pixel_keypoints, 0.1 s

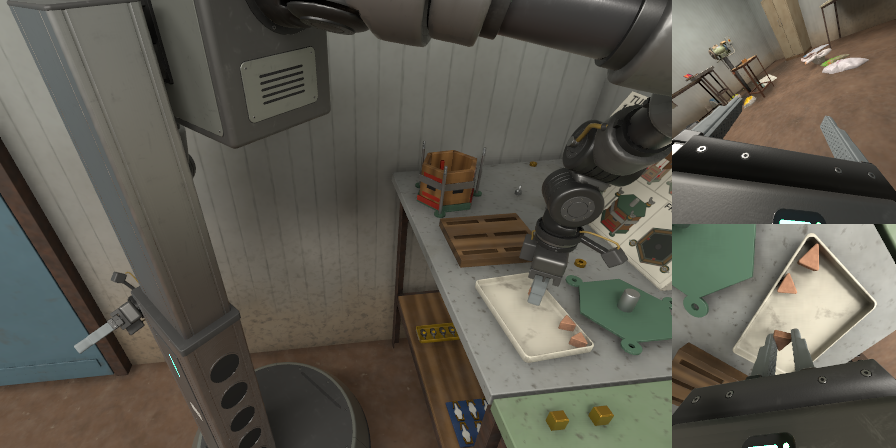R 373 128 707, 4 82 57, -51 51 -69, 21. L -557 267 845, -68 55 -49, -46 20 86, 110. Base. Camera 1422, -5 -82 -57

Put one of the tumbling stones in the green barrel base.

R711488525694562512692571532 L301624500 B500500500
